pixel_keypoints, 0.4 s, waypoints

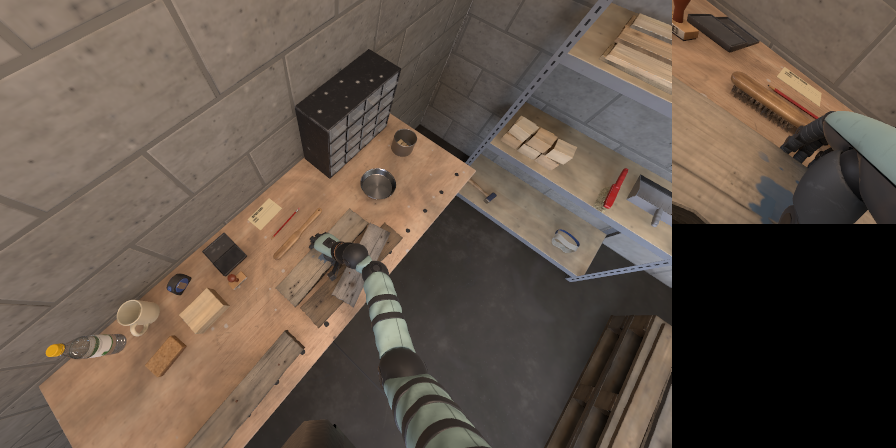R -49 114 936, -5 38 92, -76 -61 22, 96, tips 15 -11 123, 25 99 126, 5 99 126, -16 100 122, -38 94 107. Base. Camera 953, 0 -36 -93

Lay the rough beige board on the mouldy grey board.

R486529503496556505476531501t503529503i499483503m500492500r499495501l500500500 B500500500
